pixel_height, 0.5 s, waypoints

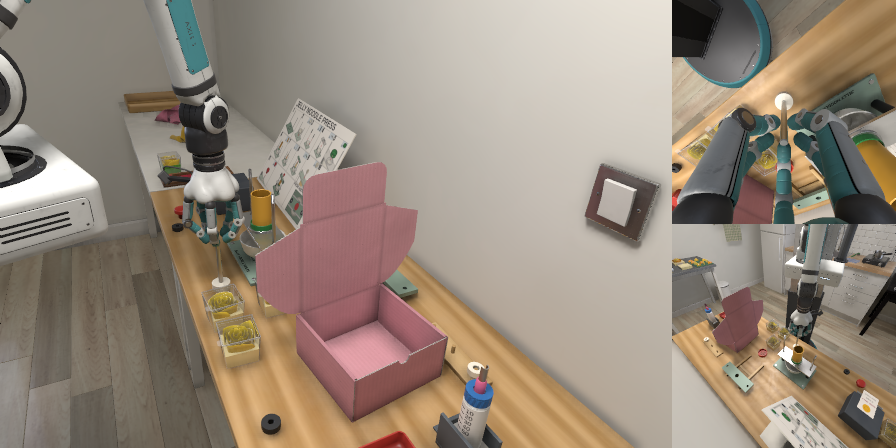R -232 474 851, 0 100 0, 90 0 43, 25, tips 0 -21 146, 20 -7 146, 12 17 147, -12 17 147, -20 -7 146. Base. Camera 606, 1 46 89, 100 -3 0

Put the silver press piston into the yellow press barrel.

R216236127500500500492t500504500i496501500m498496500r503496500l504501500 B500500500
